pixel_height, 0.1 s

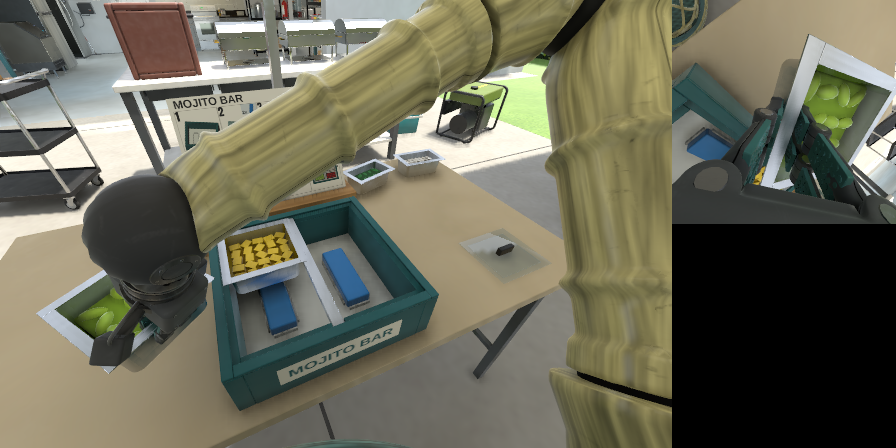R -239 349 219, -41 89 21, -79 -46 41, 14. Base. Head -8 39. Camera 537, 0 63 78, 100 0 0

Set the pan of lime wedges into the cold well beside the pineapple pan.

R185304199501489501486 B500500500 E501500
